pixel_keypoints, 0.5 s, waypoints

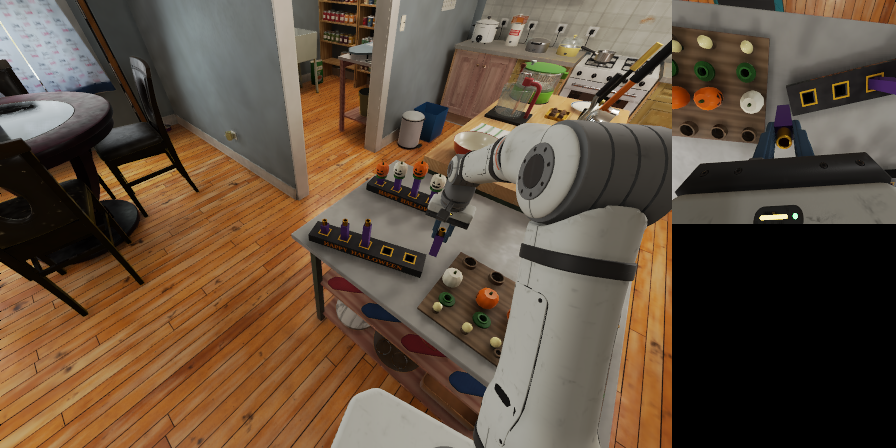R 306 34 769, 1 71 70, -85 -37 38, 23. Base. Camera 745, 0 -71 -71

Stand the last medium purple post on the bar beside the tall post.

R569456565565503566558500552
